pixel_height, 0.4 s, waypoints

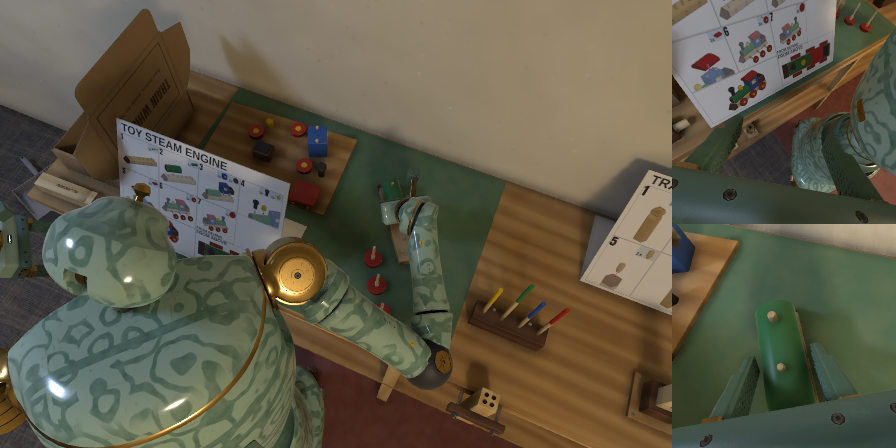R 134 1084 620, -12 77 63, 98 0 19, 55. L -544 912 418, 67 70 24, 34 0 -94, 84. Base. Camera 1131, -1 89 46, 100 1 0

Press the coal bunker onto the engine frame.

R395200074501492500500 L066249218 B500500500
